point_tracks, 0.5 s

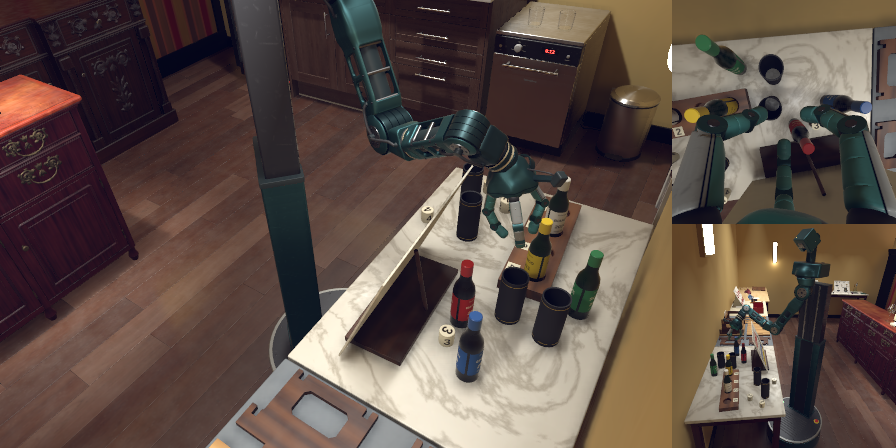R 358 17 1006, 26 88 40, -92 35 -15, 45, tips 0 -31 153, 27 15 153, -27 15 152. Base. Camera 946, -7 -77 -64
0: (509.5, 175.9, 0.959)
1: (531.7, 226.0, 1.011)
2: (502.9, 237.6, 1.001)
3: (0.000, -0.031, 0.153)
4: (0.027, 0.015, 0.153)
5: (-0.027, 0.015, 0.152)
base: (0.000, 0.000, 0.000)

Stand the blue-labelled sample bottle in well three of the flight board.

0: (482.4, 216.8, 0.916)
1: (508.1, 270.4, 0.960)
2: (472.9, 280.4, 0.956)
3: (0.000, -0.033, 0.153)
4: (0.029, 0.017, 0.153)
5: (-0.029, 0.017, 0.152)
